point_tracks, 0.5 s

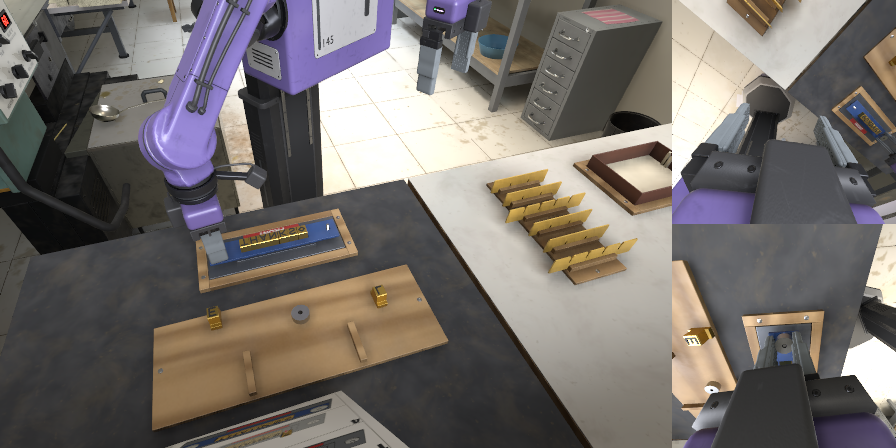R -197 39 653, 1 70 71, -40 -65 65, 24. L 177 -246 654, 1 70 71, -68 53 -51, 94. Base. Camera 526, -1 -70 -71
0: (195.3, 191.2, 0.567)
1: (217.5, 256.3, 0.638)
2: (211.9, 237.7, 0.667)
10: (458.2, -8.8, 0.569)
11: (423.3, 85.0, 0.625)
12: (461.1, 61.6, 0.683)
base: (0.000, 0.000, 0.000)

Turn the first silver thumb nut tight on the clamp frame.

0: (195.3, 191.2, 0.567)
1: (208.6, 255.5, 0.640)
2: (220.3, 238.6, 0.666)
10: (458.4, -8.7, 0.569)
11: (423.4, 85.2, 0.625)
12: (461.2, 61.8, 0.683)
